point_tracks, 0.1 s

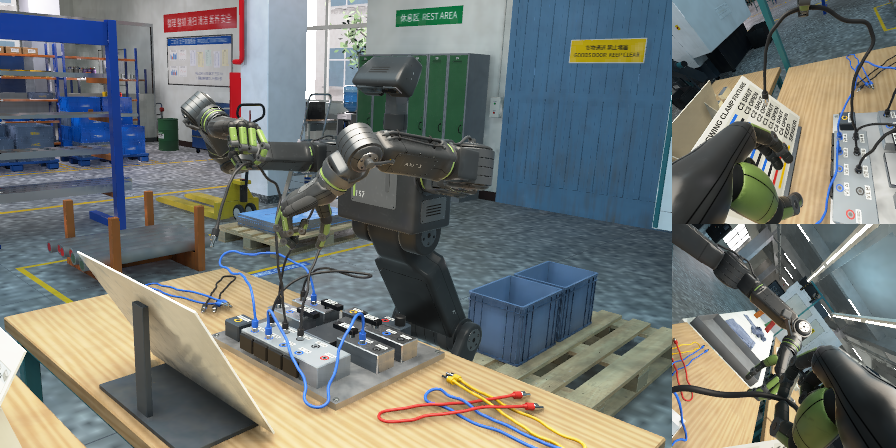R -172 -115 1264, 25 92 -30, 71 -39 -59, 0, tips 18 35 107, 22 52 109, 6 45 63, -10 43 56, -22 42 51. L -55 32 1146, 2 89 45, 97 8 -21, 35, tips 15 -22 124, 24 -72 125, 6 -72 125, -10 -40 66, -22 -39 60. Base. Camera 612, 3 -97 -23
0: (239.4, 116.3, 1.301)
1: (248.3, 169.0, 1.270)
2: (254.4, 164.7, 1.258)
3: (0.018, 0.035, 0.107)
4: (0.022, 0.052, 0.109)
5: (0.006, 0.045, 0.063)
6: (-0.010, 0.043, 0.056)
7: (-0.022, 0.042, 0.051)
10: (302.5, 180.6, 1.093)
11: (319.6, 241.5, 1.141)
12: (291.2, 238.9, 1.152)
13: (0.015, -0.022, 0.124)
14: (0.024, -0.072, 0.125)
15: (0.006, -0.072, 0.125)
16: (-0.010, -0.040, 0.066)
17: (-0.022, -0.039, 0.060)
base: (0.000, 0.000, 0.000)

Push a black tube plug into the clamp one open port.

0: (244.6, 115.0, 1.303)
1: (255.1, 167.5, 1.274)
2: (261.5, 163.2, 1.263)
3: (0.018, 0.043, 0.103)
4: (0.021, 0.044, 0.104)
6: (-0.010, 0.042, 0.056)
7: (-0.021, 0.041, 0.051)
10: (300.1, 168.4, 1.088)
11: (317.9, 229.9, 1.136)
12: (289.4, 227.5, 1.148)
13: (0.015, -0.023, 0.124)
14: (0.024, -0.071, 0.125)
15: (0.006, -0.073, 0.125)
16: (-0.010, -0.040, 0.065)
17: (-0.021, -0.039, 0.060)
